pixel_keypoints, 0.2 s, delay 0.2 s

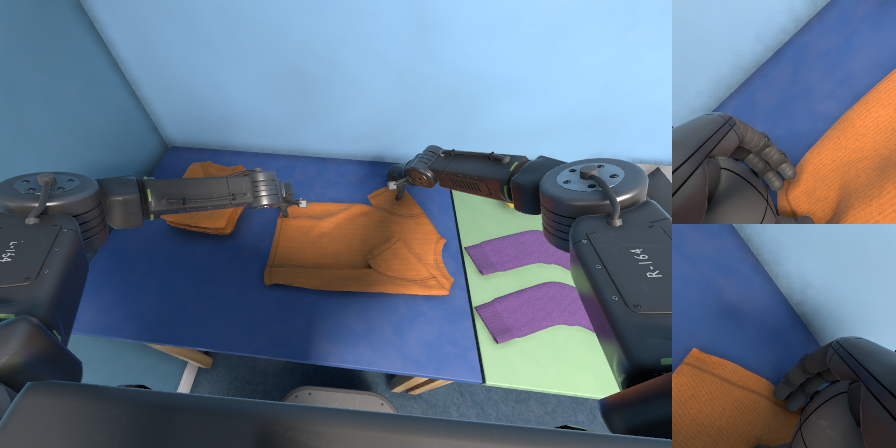R 167 -94 789, 0 58 81, -24 -79 56, 36, tips 13 15 105, 18 64 105, 3 64 105, -10 64 102, -23 66 92. L -132 -42 752, 0 58 81, -4 81 -58, 29, tips 12 -18 104, 18 -60 105, 3 -60 105, -10 -61 102, -23 -62 92. Base. Head 5 54. Camera 1381, 0 -58 -81

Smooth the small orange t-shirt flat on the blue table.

R566404499561460503555444494t500507500i500494500m500493500r500493500l500492500 L444431501449486505452470496t500495500i500507500m500506500r500506500l500506500 B500500500
